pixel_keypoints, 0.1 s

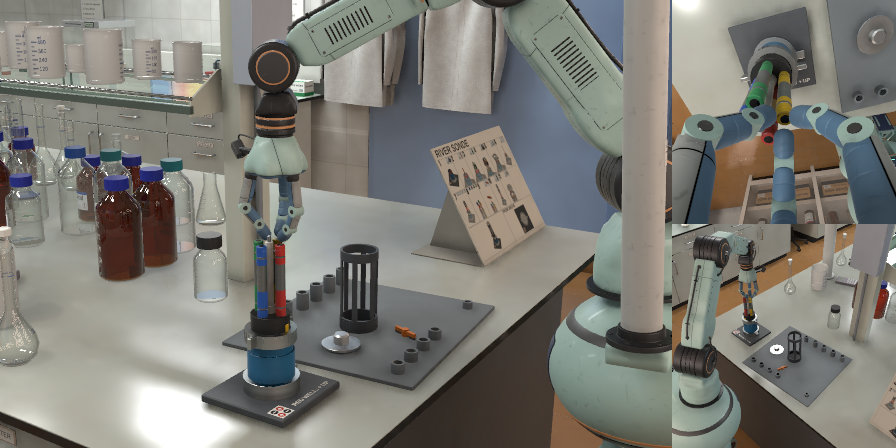R -92 10 1334, -1 96 27, 97 -6 25, 13, tips 0 -16 146, 12 7 147, -12 7 147. Base. Camera 1446, 1 -96 -27

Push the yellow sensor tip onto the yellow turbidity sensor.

R439392500433507501446506498t500510497i490494494m511494494 B500500500
